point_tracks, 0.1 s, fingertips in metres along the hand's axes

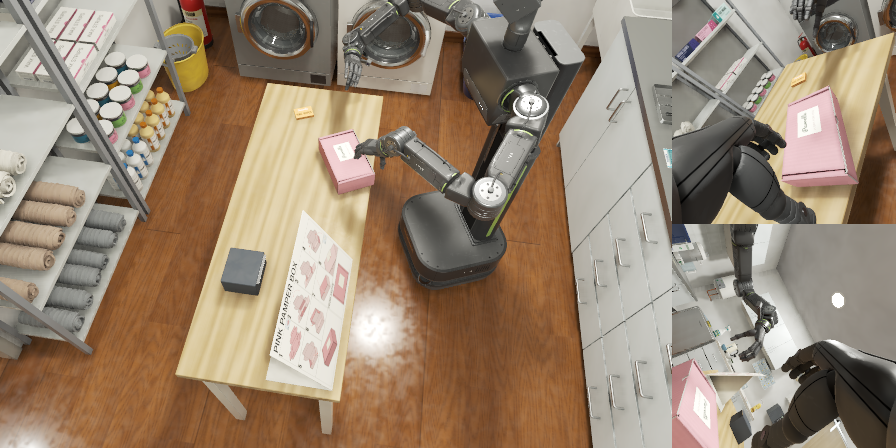R 52 -494 1771, -29 96 2, 28 10 -95, 70, tips 13 -2 105, 18 81 106, 3 81 105, -11 81 102, -23 80 90. L 116 -208 1605, -1 52 86, 76 56 -33, 70, tips 12 2 104, 18 -80 105, 3 -81 105, -10 -81 103, -24 -81 89. Base. Camera 1448, 1 -52 -86
0: (359.6, 52.3, 1.769)
1: (345.8, 86.7, 1.814)
2: (353.6, 82.5, 1.728)
3 thumb: (0.013, -0.002, 0.105)
4 index: (0.018, 0.081, 0.106)
5 middle: (0.003, 0.081, 0.105)
6 ring: (-0.011, 0.081, 0.102)
7 little: (-0.023, 0.080, 0.090)
10: (373.8, 133.8, 1.503)
11: (382.0, 166.1, 1.590)
12: (360.2, 151.5, 1.620)
13 thumb: (0.012, 0.002, 0.104)
14 index: (0.018, -0.080, 0.105)
15 middle: (0.003, -0.081, 0.105)
16 ring: (-0.010, -0.081, 0.103)
17 little: (-0.024, -0.081, 0.089)
base: (0.000, 0.000, 0.000)

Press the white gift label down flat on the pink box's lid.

done
